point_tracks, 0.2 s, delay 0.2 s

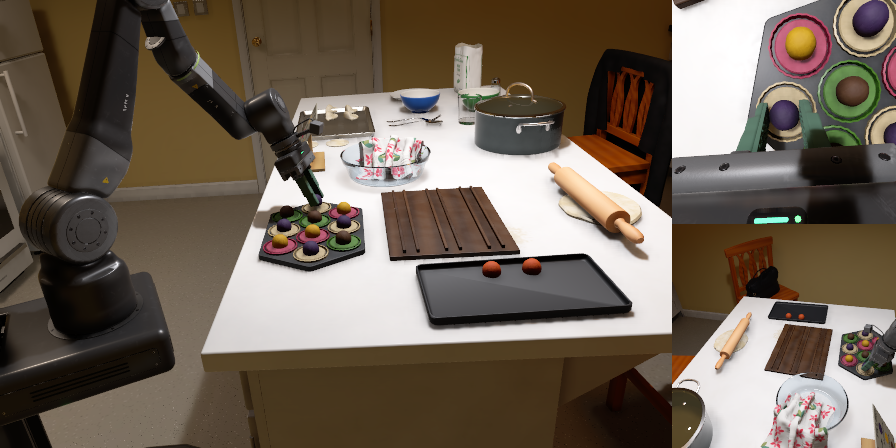R -47 -61 1237, 46 84 28, -25 42 -87, 30. Base. Camera 503, -7 -90 -42
0: (289.4, 150.3, 1.203)
1: (317.5, 192.2, 1.259)
2: (311.3, 200.5, 1.215)
base: (0.000, 0.000, 0.000)

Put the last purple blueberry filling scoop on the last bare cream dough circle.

0: (289.3, 152.8, 1.205)
1: (318.1, 193.7, 1.265)
2: (310.6, 203.9, 1.212)
